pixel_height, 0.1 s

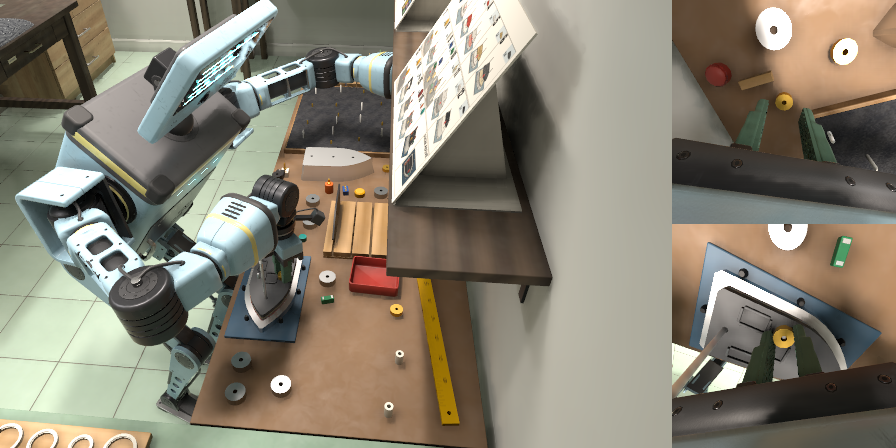R -122 800 781, -1 100 0, 56 0 -83, 22. L 228 802 1284, 0 100 -1, -82 0 57, 36. Base. Camera 862, -1 65 76, 100 1 0

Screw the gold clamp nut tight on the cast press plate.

R282271062500554499478 L416148060 B500500500
